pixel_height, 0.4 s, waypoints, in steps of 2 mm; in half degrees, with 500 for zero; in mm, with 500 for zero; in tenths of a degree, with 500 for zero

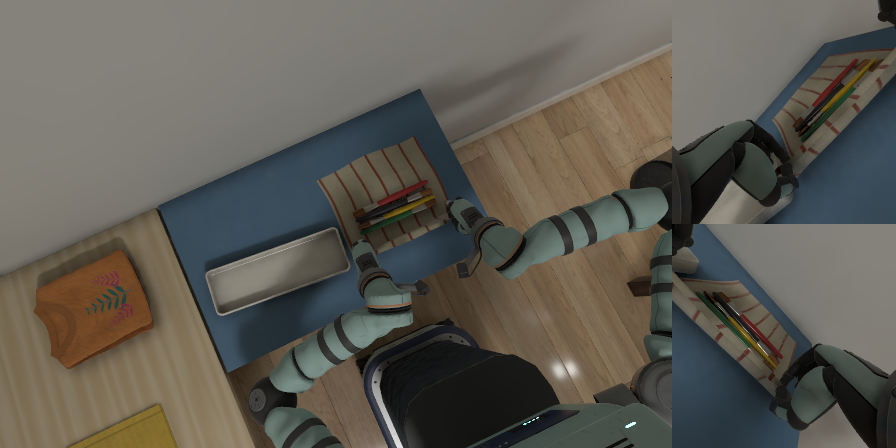R 250 1000 188, -3 100 7, -41 -7 91, 0, tips 14 32 89, 16 43 91, 5 38 53. L 59 1000 103, -3 100 7, 42 7 -91, 0, tips 14 -31 90, 16 -42 91, 6 -38 53. Base. Camera 1845, 0 99 17, 100 0 0

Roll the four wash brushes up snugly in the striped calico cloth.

R436185423501499501501t502508496i502492495m500500500 L348223423500501500500t501491496i502508495m500500500 B499499500
